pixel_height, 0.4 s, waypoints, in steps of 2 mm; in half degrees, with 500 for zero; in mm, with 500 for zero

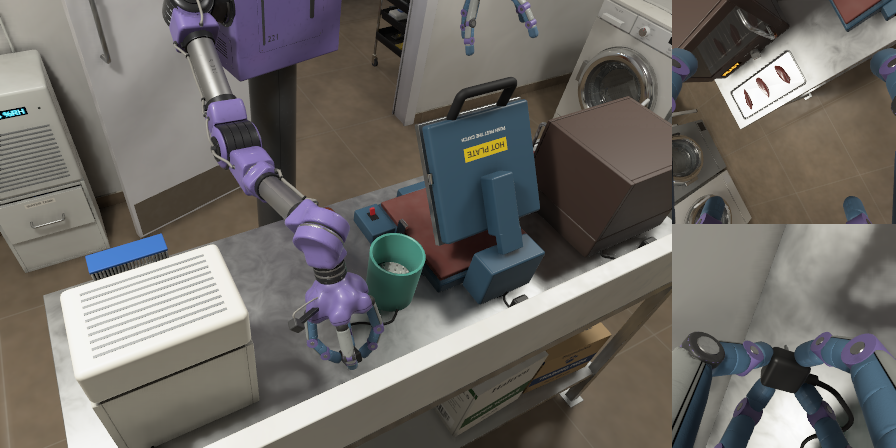R 83 918 523, 26 90 -35, -5 38 92, 37, tips 0 -27 178, 27 0 177, -1 30 178, -25 -1 177. L 467 619 1317, 37 90 -23, -75 14 -65, 195, tips 0 110 179, 110 0 179, 0 -110 179, -110 0 179. Camera 1881, 4 72 69, 100 -6 0

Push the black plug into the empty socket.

R366347490471499484485t500536475i455497466m505451463r545503465 L496031631
